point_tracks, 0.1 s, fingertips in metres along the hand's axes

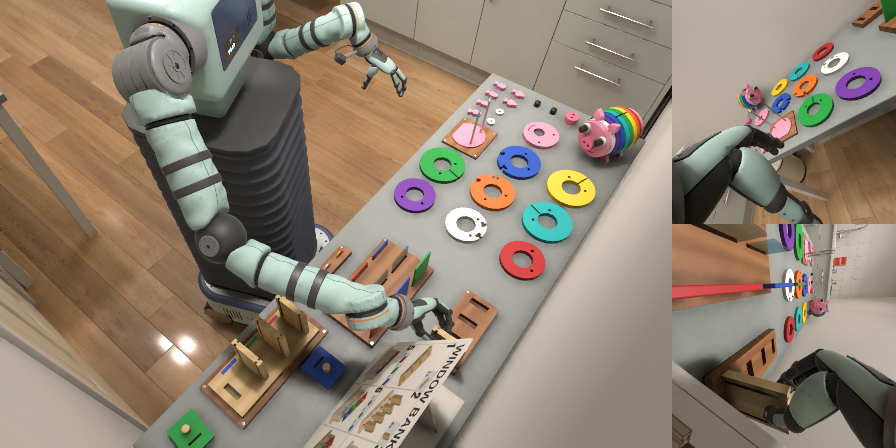R 202 215 973, 54 77 34, 64 -64 43, 20, tips 13 23 104, 17 55 105, 4 55 105. L 123 -355 1318, 3 57 82, -96 -21 18, 81, tips 13 10 103, 18 -89 104, 3 -90 105. Base. Camera 1023, -3 -57 -82
0: (408.3, 289.2, 0.932)
1: (433.2, 341.2, 0.965)
2: (444.4, 326.1, 0.982)
3 thumb: (0.013, 0.023, 0.104)
4 index: (0.017, 0.055, 0.105)
5 middle: (0.004, 0.055, 0.105)
10: (384.2, 49.3, 1.219)
11: (363.2, 85.1, 1.327)
12: (400.5, 91.4, 1.309)
13 thumb: (0.013, 0.010, 0.103)
14 index: (0.018, -0.089, 0.104)
15 middle: (0.003, -0.090, 0.105)
base: (0.000, 0.000, 0.000)

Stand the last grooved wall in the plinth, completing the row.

0: (408.4, 289.3, 0.932)
1: (434.2, 340.0, 0.967)
2: (443.5, 327.5, 0.981)
3 thumb: (0.013, 0.026, 0.104)
4 index: (0.017, 0.052, 0.105)
5 middle: (0.004, 0.050, 0.105)
10: (384.2, 49.3, 1.219)
11: (363.1, 85.1, 1.327)
12: (400.4, 91.4, 1.309)
